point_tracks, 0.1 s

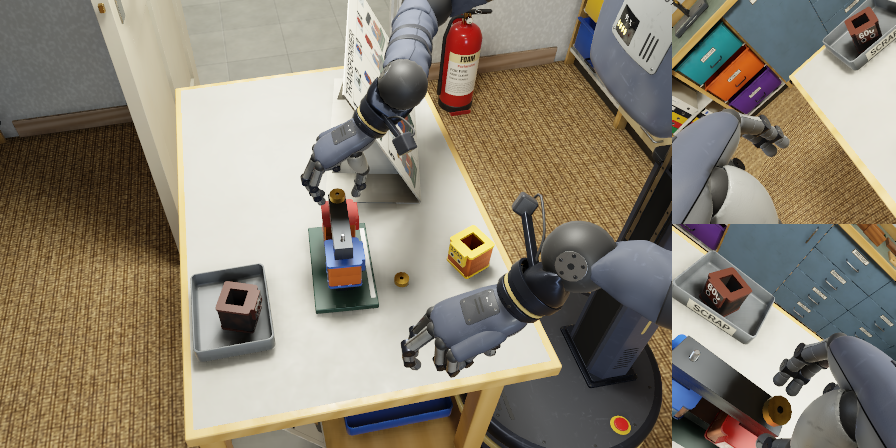R 3 -53 1028, 3 66 75, -99 13 -8, 44, tips 16 17 124, 24 76 125, 6 75 125, -10 40 65, -22 40 57. L 146 161 768, 3 66 75, 99 -9 5, 81, tips 15 1 124, 24 -94 125, 6 -95 126, -10 -40 66, -21 -39 60. Base. Camera 888, -3 -66 -75
0: (335.1, 137.3, 0.938)
1: (355.4, 189.3, 1.031)
2: (318.2, 194.1, 1.026)
3: (0.016, 0.017, 0.124)
4: (0.024, 0.076, 0.125)
5: (0.006, 0.075, 0.125)
6: (-0.010, 0.040, 0.065)
7: (-0.022, 0.040, 0.057)
10: (463.5, 296.2, 0.678)
11: (490.1, 346.6, 0.771)
12: (411.5, 355.0, 0.766)
13: (0.015, 0.001, 0.124)
14: (0.024, -0.094, 0.125)
15: (0.006, -0.095, 0.126)
16: (-0.010, -0.040, 0.066)
17: (-0.021, -0.039, 0.060)
base: (0.000, 0.000, 0.000)

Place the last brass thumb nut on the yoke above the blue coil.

0: (339.3, 128.4, 0.920)
1: (359.1, 181.6, 1.013)
2: (322.3, 187.5, 1.006)
3: (0.015, 0.018, 0.124)
4: (0.024, 0.075, 0.125)
6: (-0.010, 0.041, 0.066)
7: (-0.022, 0.040, 0.059)
10: (462.8, 295.3, 0.679)
11: (489.4, 345.7, 0.772)
12: (411.0, 354.1, 0.767)
14: (0.024, -0.095, 0.125)
16: (-0.010, -0.041, 0.066)
